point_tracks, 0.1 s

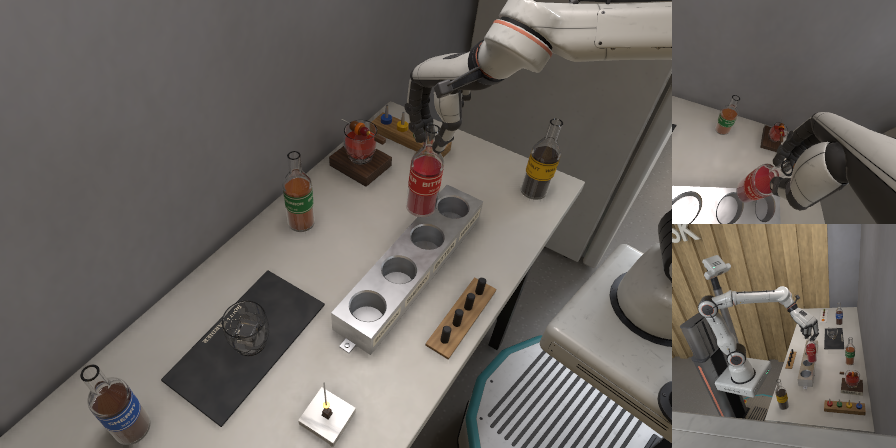R 172 -158 979, 2 66 75, -47 -65 59, 16, tips 22 44 176, 34 82 177, 9 82 178, -14 61 80, -31 59 72. Base. Camera 916, -3 -67 -74
0: (438.6, 77.6, 0.889)
1: (436.5, 140.9, 0.968)
2: (424.7, 129.5, 0.990)
3: (0.022, 0.044, 0.176)
4: (0.034, 0.082, 0.177)
5: (0.009, 0.082, 0.178)
6: (-0.014, 0.061, 0.080)
7: (-0.031, 0.059, 0.072)
base: (0.000, 0.000, 0.000)

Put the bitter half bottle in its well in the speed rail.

0: (443.3, 91.0, 0.875)
1: (439.2, 151.9, 0.958)
2: (432.0, 144.9, 0.971)
3: (0.024, 0.074, 0.166)
4: (0.031, 0.069, 0.172)
5: (0.008, 0.067, 0.170)
6: (-0.014, 0.060, 0.080)
7: (-0.030, 0.059, 0.072)
